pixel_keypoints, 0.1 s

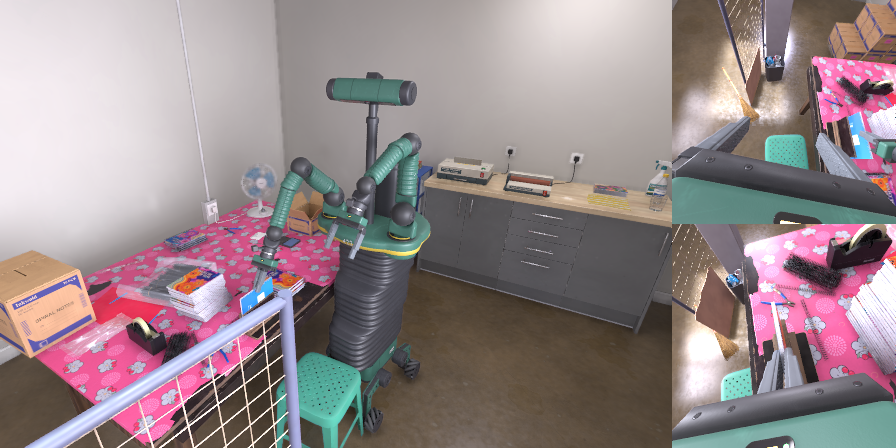R -349 287 1612, -29 95 -9, -86 -21 47, 6. L 12 97 1363, -38 92 -5, -74 -28 61, 110. Base. Camera 1865, 0 -91 -41

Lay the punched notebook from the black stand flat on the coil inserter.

R430544498424583500421581496 L515493500
